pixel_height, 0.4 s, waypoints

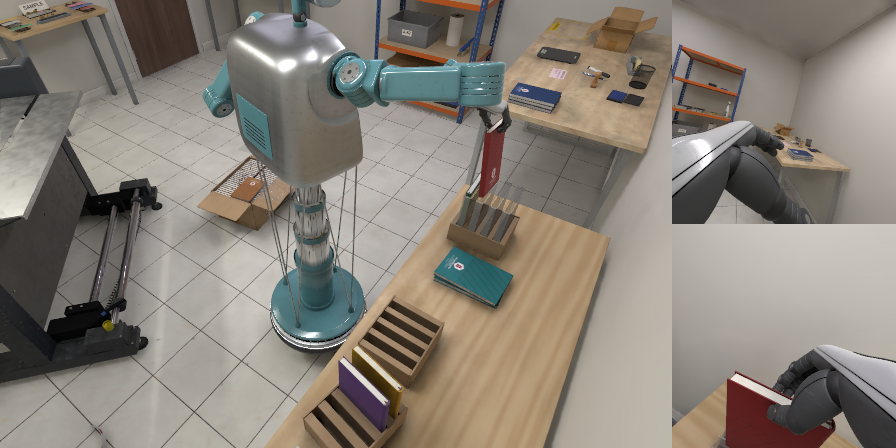R 470 661 1092, 35 93 13, 80 -22 -56, 11, tips 15 34 124, 23 60 125, 7 60 125. L 18 721 1540, 85 41 -33, -47 33 -82, 96, tips 15 12 123, 21 -106 124, 4 -106 125. Base. Camera 1093, -1 70 72, 100 2 0

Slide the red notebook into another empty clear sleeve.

R494127423500499500489t503523491i498488495m499489495 L343081372 B500500500
